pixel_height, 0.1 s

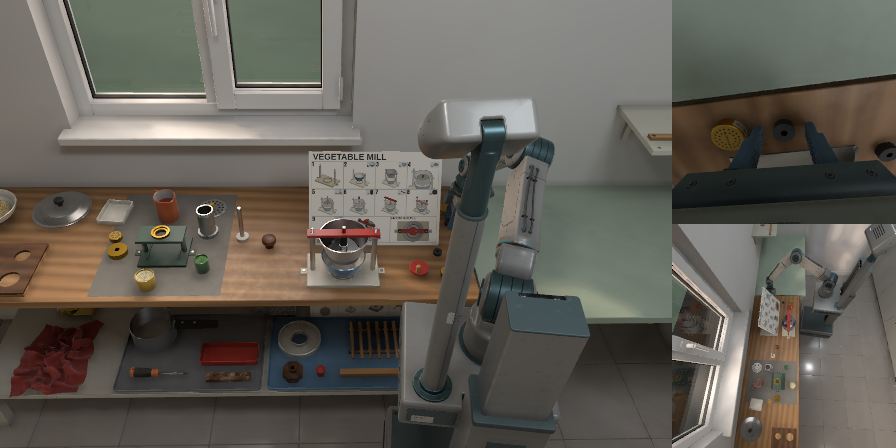R 400 1249 1427, -18 98 0, -2 0 -100, 51. Base. Camera 1272, 1 67 75, 100 -1 0

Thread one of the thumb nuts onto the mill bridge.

R448220018500500500500 B500500500
